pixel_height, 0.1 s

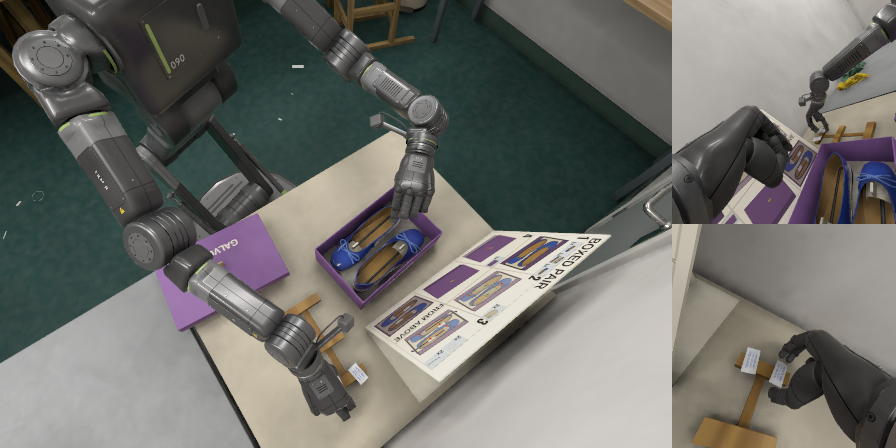R 15 875 17, 12 99 6, 48 0 -88, 50, tips 15 15 125, 24 79 125, 6 79 125, -10 40 66, -21 39 60. L 132 698 333, -16 79 -59, 20 61 77, 0, tips 21 -44 80, 18 -48 125, 6 -44 74, -10 -40 66, -23 -39 60. Base. Camera 902, 1 91 42, 100 -1 0

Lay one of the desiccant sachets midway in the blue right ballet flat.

R337386021500500500500t500500500i500500500m500500500r500500500l500500500 L394218204t500500500i500500500m500500501r500500500l500500500 B500500500
